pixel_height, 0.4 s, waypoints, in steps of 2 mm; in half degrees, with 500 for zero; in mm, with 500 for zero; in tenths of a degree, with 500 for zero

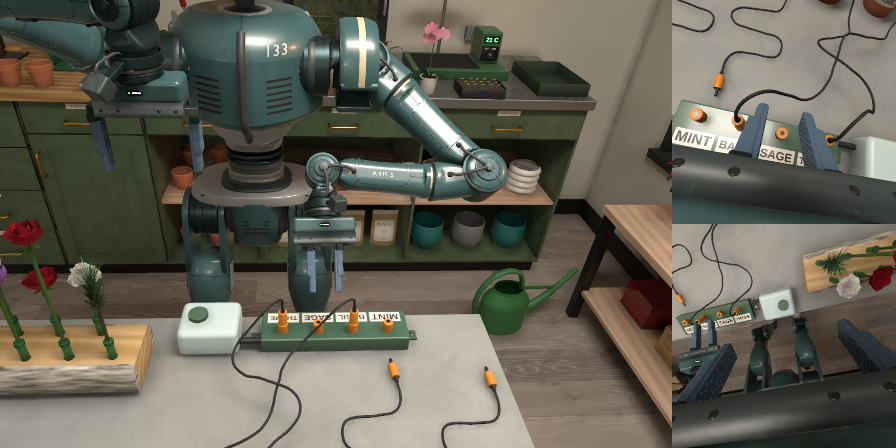R -239 334 630, 0 100 0, -100 0 -6, 110. L 6 599 686, 6 72 -69, -100 0 -9, 34. Base. Camera 1562, 2 56 83, 100 -4 0

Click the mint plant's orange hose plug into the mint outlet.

R153160614 L383314478556498506500 B500500500
